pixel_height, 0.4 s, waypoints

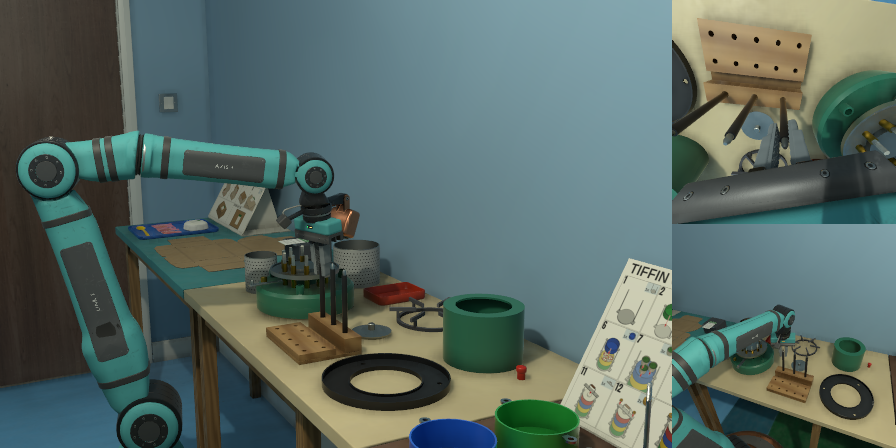R -39 461 1768, 7 99 7, -70 0 72, 14. Camera 614, 0 20 98, 100 2 0

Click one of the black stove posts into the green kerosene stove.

R321264164500500500486
